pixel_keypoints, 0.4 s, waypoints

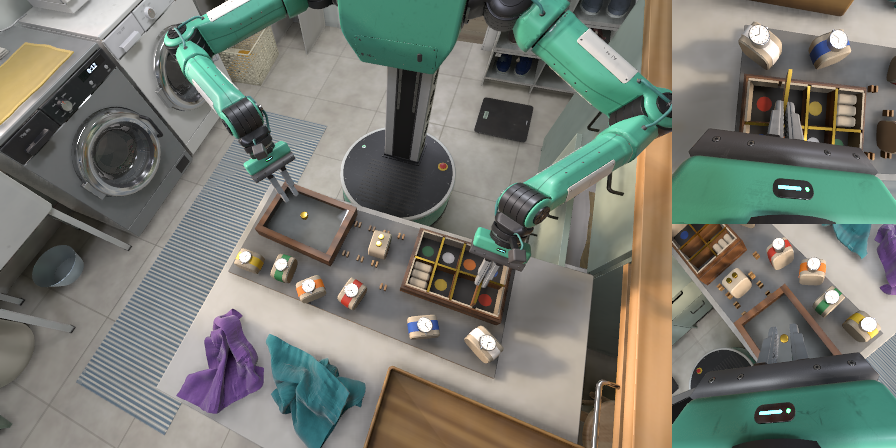R -118 -76 822, 44 77 46, -81 56 -17, 18. L 344 133 762, -15 82 55, -89 -36 29, 4. Camera 884, -12 -44 -89

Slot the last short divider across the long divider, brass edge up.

R428393500459448500447460500 L665523520642581515649585518
